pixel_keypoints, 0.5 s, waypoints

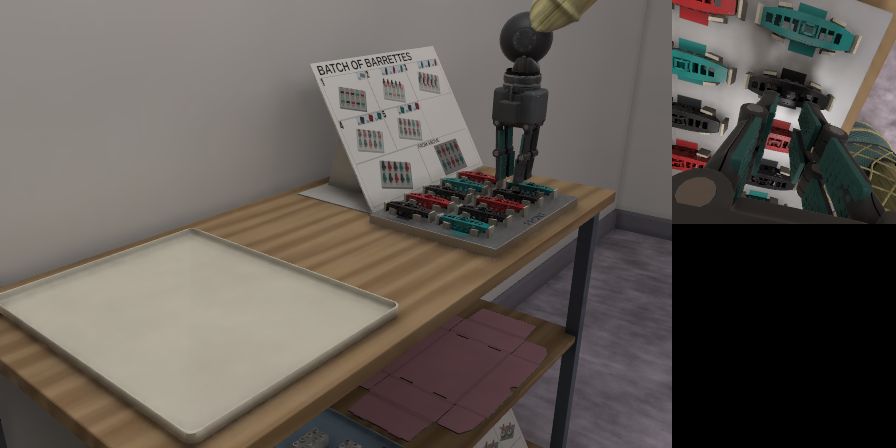R 324 -99 1172, 1 93 36, 74 23 -63, 22. Base. Camera 411, -1 -93 -35

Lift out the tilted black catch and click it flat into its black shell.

R682326502664421501686427502 B500500500
